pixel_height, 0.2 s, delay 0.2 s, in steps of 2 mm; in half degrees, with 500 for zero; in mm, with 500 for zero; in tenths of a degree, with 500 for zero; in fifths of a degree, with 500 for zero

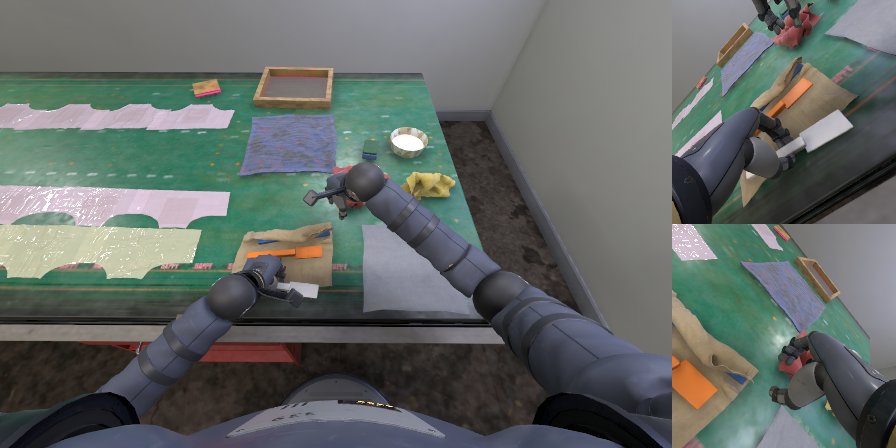R 5 566 450, 0 100 1, -34 0 94, 42, tips 15 19 124, 23 76 125, 6 76 125, -10 40 66, -21 39 60. L -147 638 264, 0 100 0, -11 0 -99, 14, tips 15 -31 124, 24 -60 125, 7 -60 125, -10 -40 59, -21 -39 54. Base. Head 0 55. Camera 1504, 0 82 57, 100 0 0

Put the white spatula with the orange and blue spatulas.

R337206469500500500501t500500500i500500500m500500500r500500500l501500500 L275283436500500500487t501490497i499507498m500505498r499499497l500499498 B500500500
